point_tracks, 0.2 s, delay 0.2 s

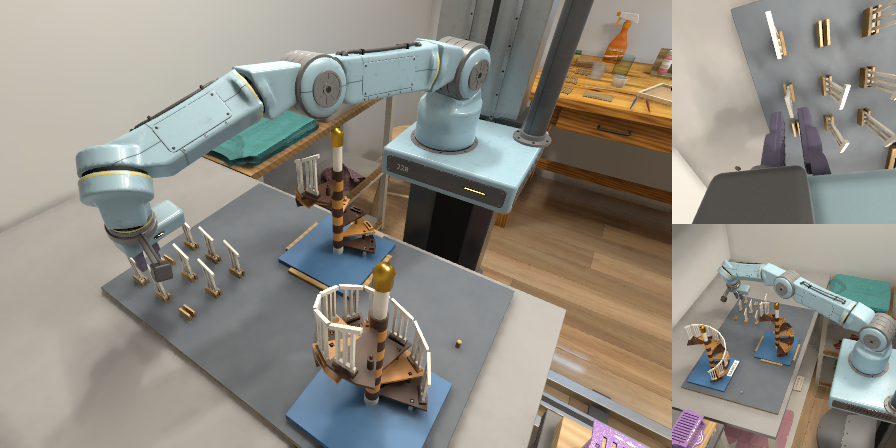R -324 65 641, -18 65 74, 57 -54 62, 14. Base. Camera 566, -1 -77 -64
0: (127.7, 213.8, 0.552)
1: (134.5, 267.3, 0.630)
2: (152.3, 255.2, 0.651)
base: (0.000, 0.000, 0.000)

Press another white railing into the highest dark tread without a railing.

0: (135.9, 225.2, 0.570)
1: (140.4, 276.8, 0.646)
2: (157.7, 265.0, 0.668)
